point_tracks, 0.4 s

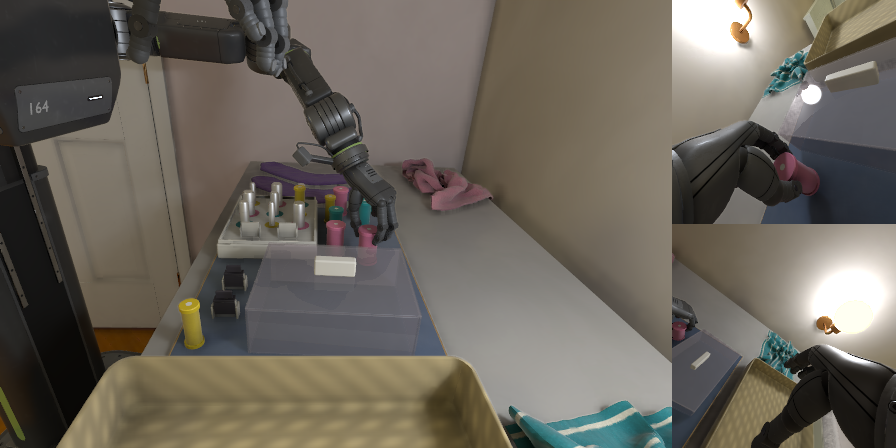R -91 -119 258, -5 90 44, 99 10 -10, 81, tips 13 -10 103, 18 89 104, 3 90 105, -11 90 102, -24 88 86. L 56 18 623, -2 91 41, -79 -27 55, 25, tips 13 -19 105, 20 -57 105, 5 -57 105, -8 -34 53, -18 -33 48. Base. Camera 1143, 5 -90 -43
0: (182.1, -185.8, 0.206)
1: (136.6, 47.6, 0.263)
2: (274.8, 55.9, 0.254)
3: (0.013, -0.010, 0.103)
4: (0.018, 0.089, 0.104)
5: (0.003, 0.090, 0.105)
6: (-0.011, 0.090, 0.102)
7: (-0.024, 0.088, 0.086)
10: (372.3, 163.6, 0.573)
11: (357.2, 229.8, 0.635)
12: (379.6, 237.3, 0.610)
13: (0.013, -0.019, 0.105)
14: (0.020, -0.057, 0.105)
15: (0.005, -0.057, 0.105)
16: (-0.008, -0.034, 0.053)
17: (-0.018, -0.033, 0.048)
base: (0.000, 0.000, 0.000)

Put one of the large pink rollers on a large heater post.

0: (181.6, -185.9, 0.206)
1: (136.2, 47.5, 0.263)
2: (274.4, 55.7, 0.254)
10: (338.6, 107.0, 0.582)
11: (330.8, 178.5, 0.641)
12: (344.1, 182.1, 0.623)
13: (0.014, -0.034, 0.101)
14: (0.019, -0.048, 0.104)
15: (0.005, -0.049, 0.102)
16: (-0.008, -0.034, 0.051)
17: (-0.017, -0.033, 0.045)
